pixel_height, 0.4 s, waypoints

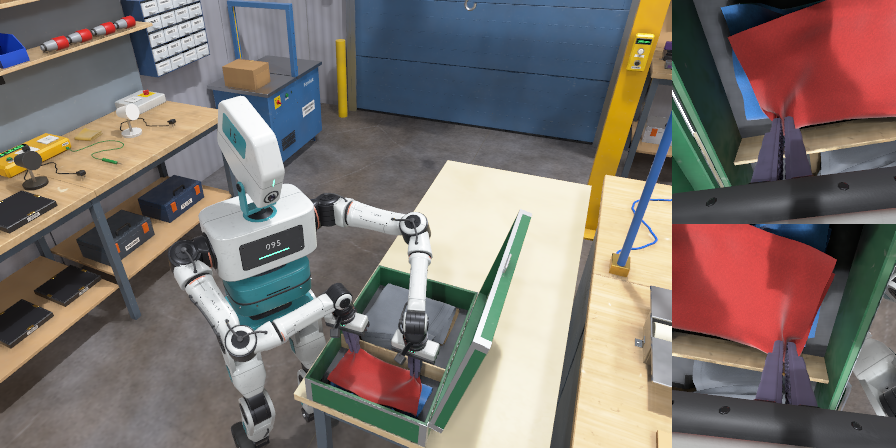R 10 1242 1092, 16 98 12, -88 9 46, 5. L 191 1243 990, 7 98 16, -89 -1 46, 4. Base. Camera 1319, -2 57 82, 100 4 0

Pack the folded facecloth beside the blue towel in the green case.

R355348060495501502499 L415372059495500503496 B500500500
